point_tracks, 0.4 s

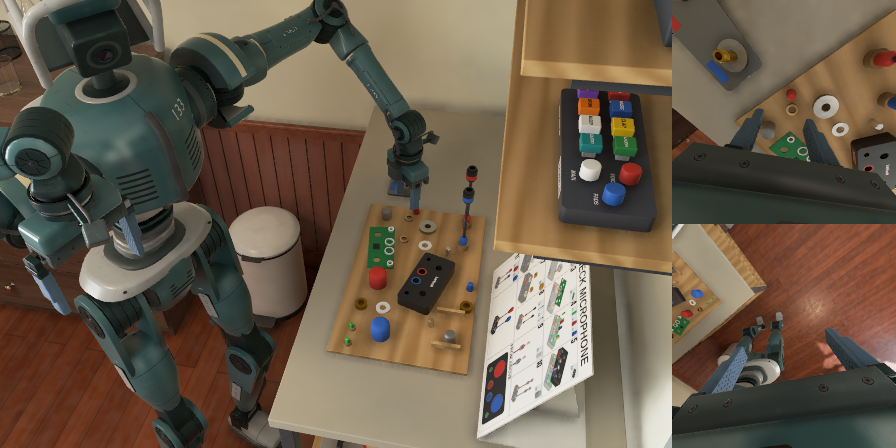R -303 64 850, 6 72 69, -59 58 -55, 110. L 172 -66 1614, 6 72 69, 47 59 -65, 56. Base. Camera 1152, -6 -72 -69
0: (66.8, 203.5, 0.767)
1: (137.1, 242.2, 0.886)
2: (56.7, 305.7, 0.814)
10: (406.8, 157.2, 1.530)
11: (414.4, 205.0, 1.589)
12: (397.5, 187.2, 1.639)
base: (0.000, 0.000, 0.000)

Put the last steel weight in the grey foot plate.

0: (67.0, 203.5, 0.767)
1: (137.2, 242.1, 0.886)
2: (56.8, 305.6, 0.815)
10: (427.9, 176.6, 1.512)
11: (436.2, 223.7, 1.572)
12: (415.5, 206.6, 1.618)
